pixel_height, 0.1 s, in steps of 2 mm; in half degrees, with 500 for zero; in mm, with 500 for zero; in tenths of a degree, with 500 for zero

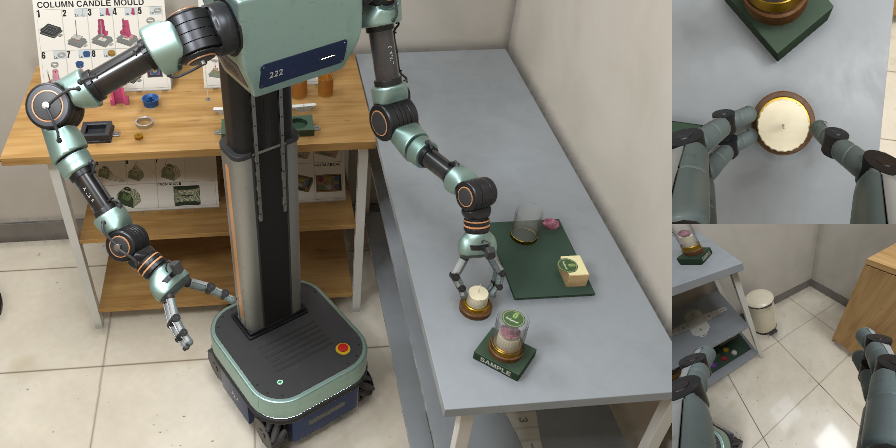R -252 1188 1065, 73 50 -46, -52 -2 -85, 126, tips 0 -75 146, 12 74 147, -12 74 147. L 350 1263 1230, 8 91 -41, -98 0 -18, 49, tips 0 34 145, 12 -33 147, -12 -33 146. Base. Camera 2140, 1 65 76, 100 -1 0

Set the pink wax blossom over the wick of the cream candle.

R207318476500500500500 L478279451499500500503t500502500i500499500m500499500 B500500500
